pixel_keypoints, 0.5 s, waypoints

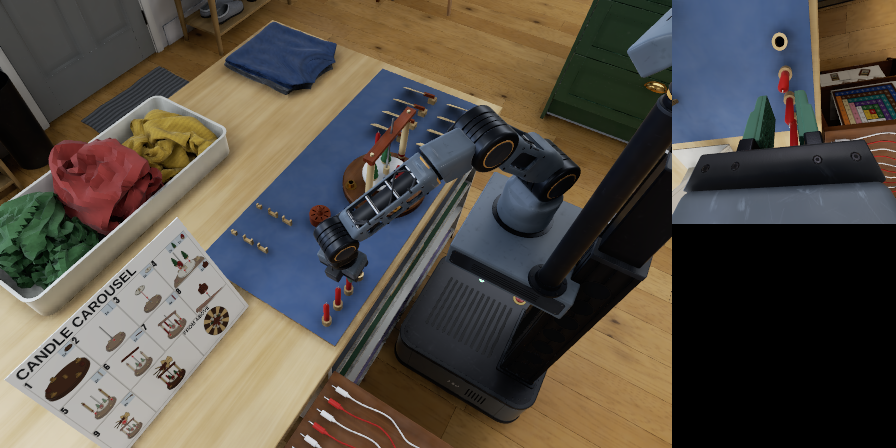R 25 107 1093, 13 41 90, 84 44 -32, 26. Base. Camera 1083, 0 -59 -81

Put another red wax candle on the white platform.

R506552545 B500500500
